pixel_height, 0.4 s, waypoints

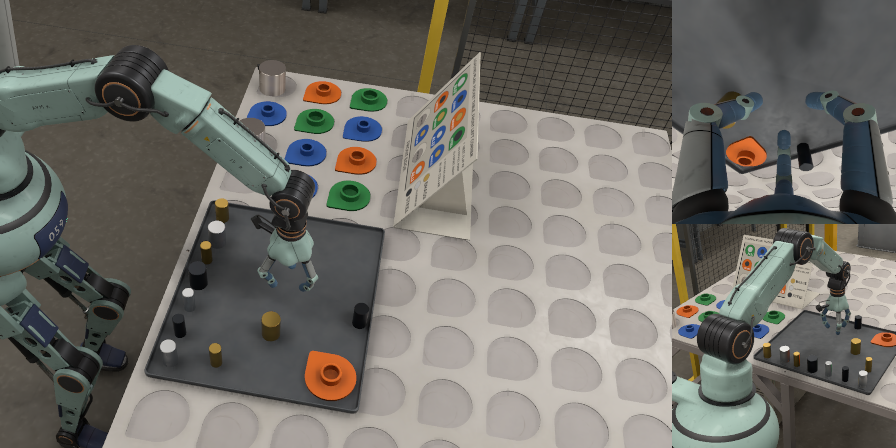R -12 1204 933, 0 100 0, 91 0 41, 56, tips 0 -36 147, 31 18 146, -31 18 146. Base. Camera 1292, 5 74 67, 100 -7 0

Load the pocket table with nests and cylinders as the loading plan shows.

R288276088500500500501t500500500i500500500m500500500 B544438500
